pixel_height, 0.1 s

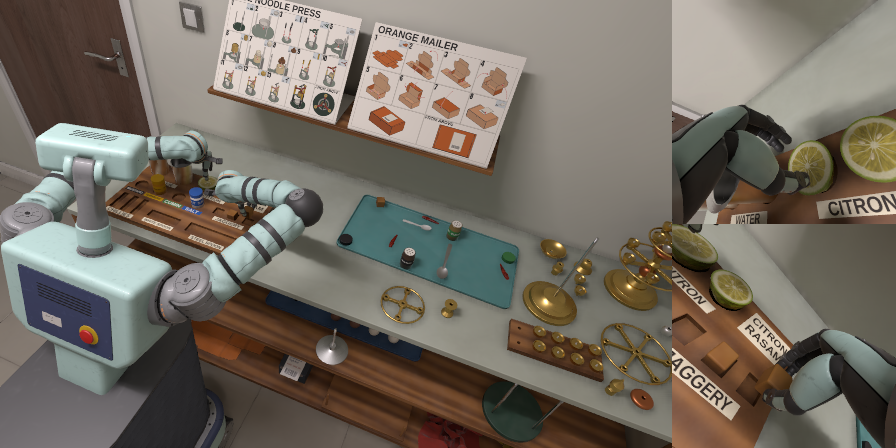R -195 978 1025, 0 100 0, 36 0 93, 23, tips 13 23 104, 18 58 105, 3 58 105. L -351 965 1183, 0 100 0, 5 0 -100, 37, tips 13 -14 105, 18 -65 105, 3 -64 105. Base. Camera 1056, 7 70 71, 100 -9 0

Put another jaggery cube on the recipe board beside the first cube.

R246211067500500500485t501512496i499492498m500496499 L207172091500500500501t500500500i500500500m500500500 B500500500
